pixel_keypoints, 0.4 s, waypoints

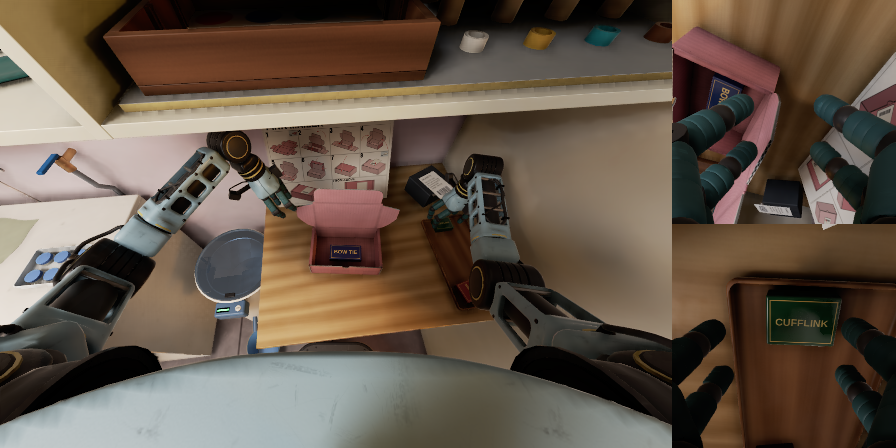R 365 -20 748, -1 54 84, 98 -17 12, 74, tips 18 -45 131, 19 45 131, -19 45 132, -19 -45 132. L -146 -56 641, 34 50 80, -39 -70 60, 38, tips 19 27 131, 19 -27 131, -19 -27 131, -19 27 131. Base. Head 0 58. Camera 1556, 0 -53 -85

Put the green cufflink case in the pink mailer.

R625459527594495526622489523t500500500i500500500m500500500r500500500 L423428501446461496450477504t500500500i500500500m500500500r500500500 B501500500
